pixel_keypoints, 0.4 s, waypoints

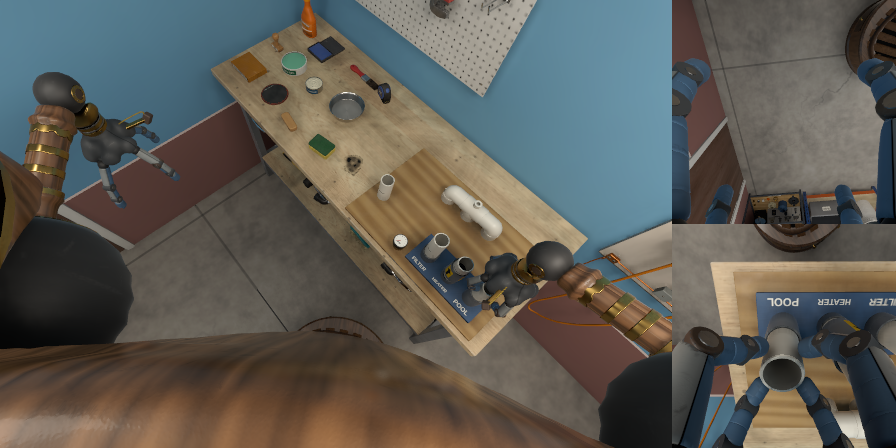R 439 185 921, 0 39 92, 10 -92 39, 51, tips 0 -36 178, 34 0 178, -1 35 179, -36 -1 178. L -564 -156 917, 0 39 92, 98 19 -8, 195, tips 0 110 179, 110 0 179, 0 -110 179, -110 0 179. Base. Camera 1092, 0 -39 -92

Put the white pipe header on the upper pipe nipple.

R682548463661601455657534479t500472501i529500501m501529500r472501501 L276378500 B500500500
